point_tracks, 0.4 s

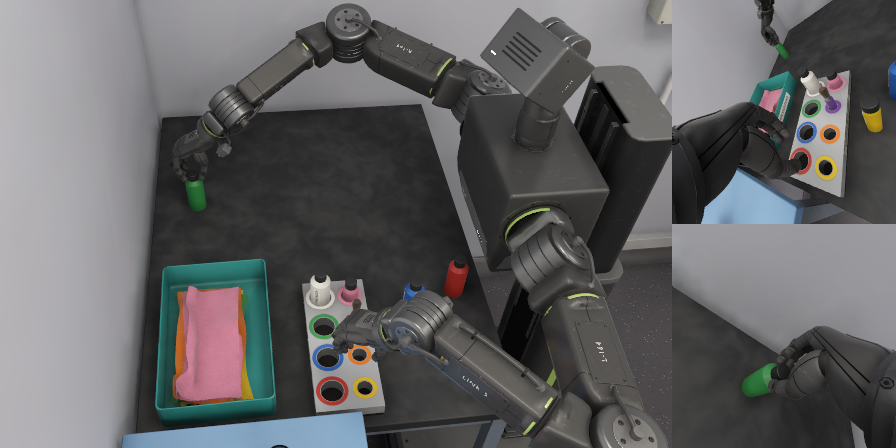R -309 -105 1470, -3 69 73, -100 -4 0, 23, tips 12 22 105, 18 56 106, 4 59 105, -11 58 103, -23 59 91. L 47 203 1119, -3 68 73, 78 48 -41, 32, tips 12 -17 104, 18 -61 105, 3 -62 105, -11 -62 102, -23 -64 92. Base. Camera 1107, 3 -68 -73
0: (184.0, 130.6, 1.383)
1: (201.4, 174.8, 1.470)
2: (181.4, 174.0, 1.470)
3: (0.012, 0.022, 0.105)
4: (0.018, 0.056, 0.106)
5: (0.004, 0.059, 0.105)
6: (-0.011, 0.058, 0.103)
7: (-0.023, 0.059, 0.091)
10: (368.3, 303.2, 1.031)
11: (376.3, 355.6, 1.108)
12: (351.0, 338.0, 1.130)
13: (0.012, -0.017, 0.104)
14: (0.018, -0.061, 0.105)
15: (0.003, -0.062, 0.105)
16: (-0.011, -0.062, 0.102)
17: (-0.023, -0.064, 0.092)
base: (0.000, 0.000, 0.000)

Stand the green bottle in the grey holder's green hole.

0: (184.0, 130.5, 1.383)
1: (200.0, 174.7, 1.470)
2: (182.7, 173.9, 1.470)
4: (0.018, 0.052, 0.105)
5: (0.004, 0.050, 0.105)
6: (-0.011, 0.048, 0.103)
7: (-0.023, 0.053, 0.091)
10: (368.2, 303.2, 1.031)
11: (376.4, 355.6, 1.108)
12: (350.9, 337.9, 1.130)
17: (-0.024, -0.063, 0.092)
base: (0.000, 0.000, 0.001)
